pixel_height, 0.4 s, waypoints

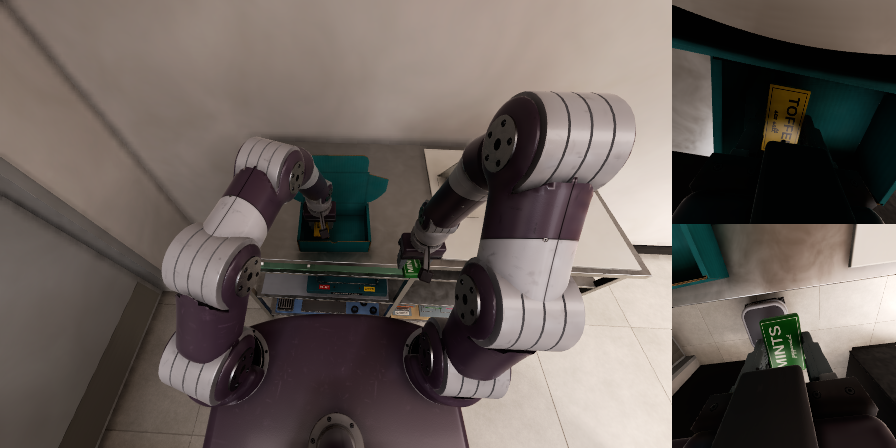R 201 644 294, 0 100 2, 100 0 0, 50. L -49 741 479, 0 99 16, 100 0 -1, 49. Base. Head 0 57. Camera 782, 0 84 54, 100 0 0

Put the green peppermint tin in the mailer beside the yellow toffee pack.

R410262137500500500497 L321226023501500500497 B500500500
